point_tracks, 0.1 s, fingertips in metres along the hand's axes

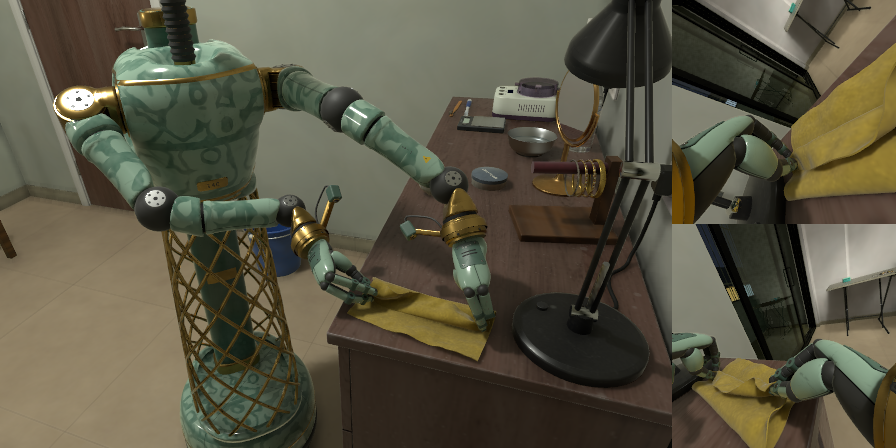R 51 105 707, 86 50 1, -28 50 -82, 0, tips 13 33 105, 20 41 105, 4 39 106. L 205 138 653, 30 90 32, 4 -35 94, 0, tips 13 -34 104, 14 -47 105, 6 -37 54. Camera 1277, -4 -86 -51
0: (300.2, 252.3, 0.706)
1: (369.4, 287.6, 0.715)
2: (366.5, 295.7, 0.699)
3 thumb: (0.013, 0.033, 0.105)
4 index: (0.020, 0.041, 0.105)
5 middle: (0.004, 0.039, 0.106)
10: (461.9, 245.6, 0.615)
11: (478.1, 316.5, 0.663)
12: (481.8, 324.2, 0.644)
13 thumb: (0.013, -0.034, 0.104)
14 index: (0.014, -0.047, 0.105)
15 middle: (0.006, -0.037, 0.054)

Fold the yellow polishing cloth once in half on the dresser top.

0: (300.4, 251.2, 0.705)
1: (369.7, 286.4, 0.715)
2: (366.8, 294.5, 0.698)
3 thumb: (0.014, 0.050, 0.099)
4 index: (0.016, 0.031, 0.100)
5 middle: (0.004, 0.033, 0.103)
10: (462.2, 244.6, 0.614)
11: (478.5, 315.6, 0.662)
12: (482.1, 323.3, 0.643)
13 thumb: (0.013, -0.038, 0.102)
14 index: (0.014, -0.043, 0.103)
15 middle: (0.005, -0.037, 0.054)
